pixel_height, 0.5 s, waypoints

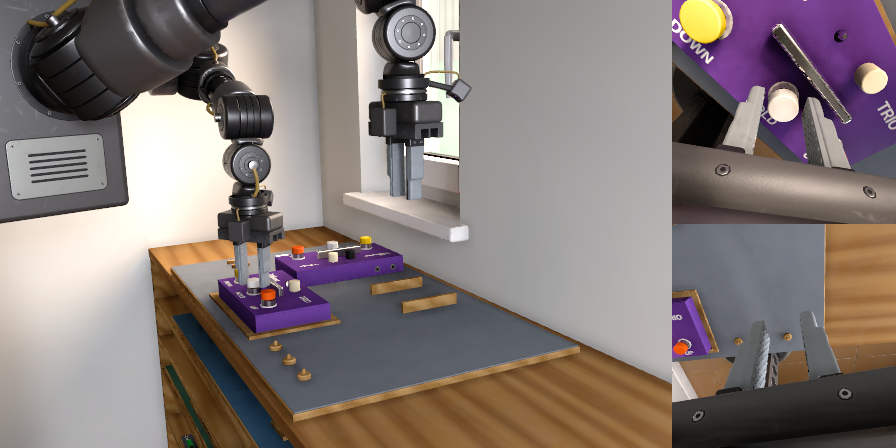R 91 156 959, 0 100 0, 51 0 -86, 28. L -160 346 1197, 0 100 0, 88 0 -47, 34. Base. Camera 420, -1 21 98, 100 4 0

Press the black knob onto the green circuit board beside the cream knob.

R404188263 L251266093500499500499 B500500500
